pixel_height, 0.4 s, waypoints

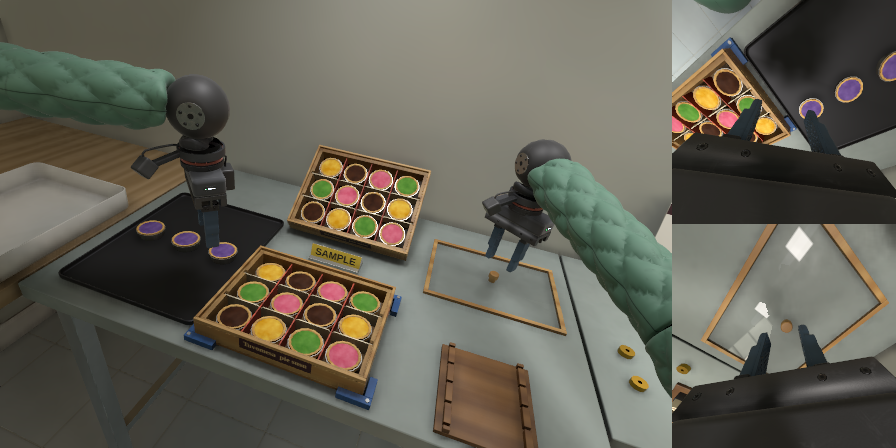R 391 445 631, -1 100 -1, -57 0 82, 40. L -177 384 555, 1 100 1, -43 0 90, 60. Camera 513, 6 53 84, 99 -11 0

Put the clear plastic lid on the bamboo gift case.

R499261057501500500500 L150213139500498501500
